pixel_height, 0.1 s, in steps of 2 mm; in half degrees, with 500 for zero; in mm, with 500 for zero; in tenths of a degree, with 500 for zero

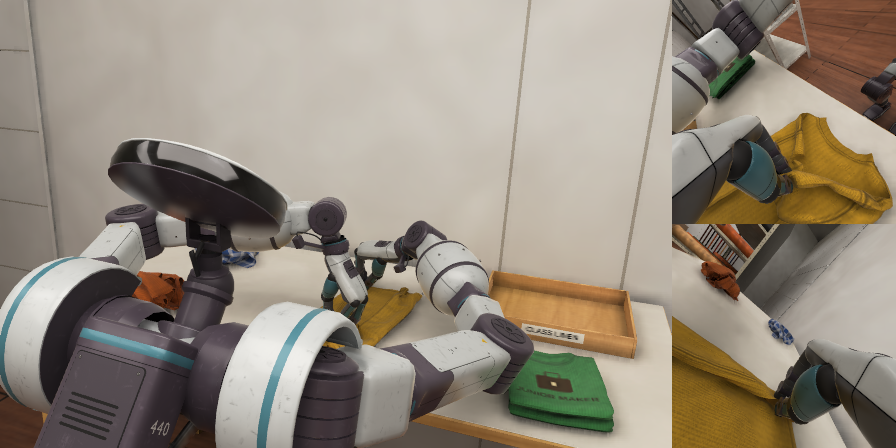R 94 650 1567, -19 91 36, -77 -37 53, 0, tips 22 47 155, 30 64 155, 5 61 155. L 9 638 1282, -29 94 19, -80 -35 49, 0, tips 20 -45 154, 27 -65 155, 6 -62 155. Base. Camera 1487, 1 30 96, 100 -3 0

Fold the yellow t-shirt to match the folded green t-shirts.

R364280418500500500500t500514496i499492497m501496498 L334323424500500500500t503477492i501517493m501507496 B500500500
